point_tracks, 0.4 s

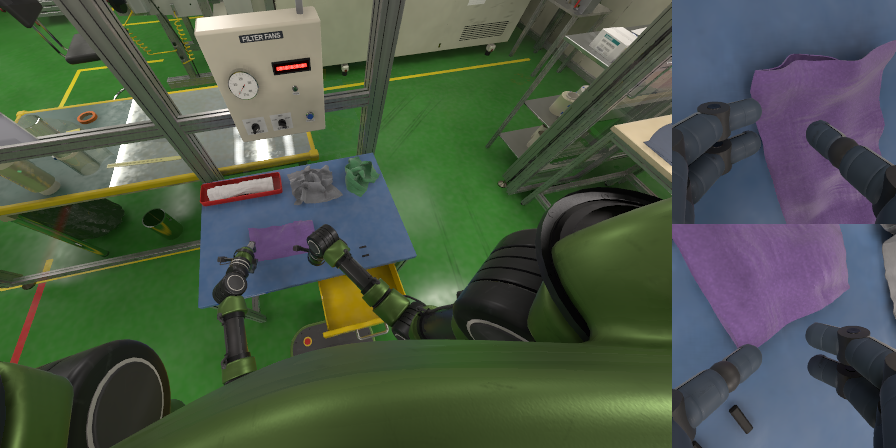R -82 79 916, -15 -17 97, 14 -98 -15, 28, tips 0 -23 145, 12 22 146, -12 22 147. L -321 125 890, -11 4 99, 13 -99 5, 28, tips 0 23 145, 12 -23 147, -12 -22 147. Base. Camera 1709, 0 -47 -88
0: (316.5, 251.7, 0.799)
1: (313.6, 248.7, 0.920)
2: (315.1, 237.1, 0.913)
3: (0.000, -0.023, 0.145)
4: (0.012, 0.022, 0.146)
5: (-0.012, 0.022, 0.147)
10: (243.0, 259.1, 0.771)
11: (252.9, 249.3, 0.891)
12: (251.0, 261.7, 0.889)
13: (0.000, 0.023, 0.145)
14: (0.012, -0.023, 0.147)
15: (-0.012, -0.022, 0.147)
base: (0.000, 0.000, 0.000)

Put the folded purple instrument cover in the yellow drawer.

0: (316.6, 251.1, 0.795)
1: (313.6, 248.5, 0.916)
2: (315.4, 236.8, 0.909)
3: (0.000, -0.023, 0.146)
4: (0.012, 0.023, 0.147)
10: (242.3, 258.4, 0.768)
11: (252.4, 249.3, 0.888)
12: (250.4, 261.8, 0.885)
15: (-0.012, -0.023, 0.147)
